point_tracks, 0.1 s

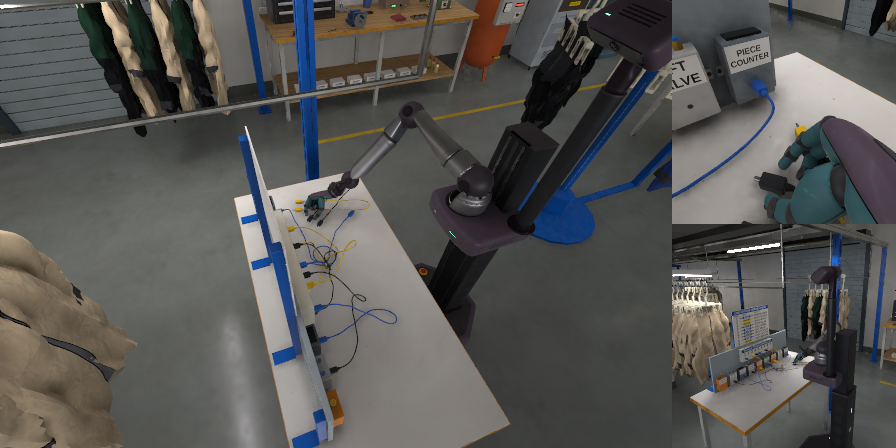R -110 -39 1433, -32 92 24, -87 -38 31, 16, tips 15 25 124, 15 69 125, 7 43 74, -10 40 66, -21 39 59. Base. Camera 1087, 1 -65 -76
0: (318.5, 188.9, 1.403)
1: (313.7, 215.8, 1.427)
2: (306.8, 212.8, 1.438)
3: (0.015, 0.025, 0.124)
4: (0.015, 0.069, 0.125)
5: (0.007, 0.043, 0.074)
6: (-0.010, 0.040, 0.066)
7: (-0.021, 0.039, 0.059)
base: (0.000, 0.000, 0.000)

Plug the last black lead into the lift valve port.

0: (318.2, 190.1, 1.406)
1: (313.6, 217.0, 1.430)
2: (306.8, 214.0, 1.441)
5: (0.007, 0.043, 0.073)
7: (-0.021, 0.040, 0.060)
